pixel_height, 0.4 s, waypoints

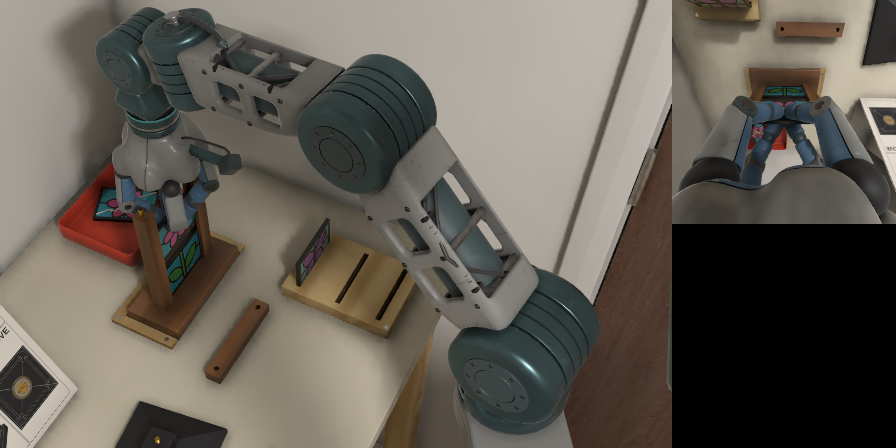R -196 906 757, 0 100 0, -95 0 -33, 9, tips 0 -14 156, 13 0 156, 0 14 156, -14 0 156. Base. Camera 1064, 1 77 63, 100 -1 0

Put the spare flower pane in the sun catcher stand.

R174220140500500500491t500510494i484498491m498485492r514498492 B500500500
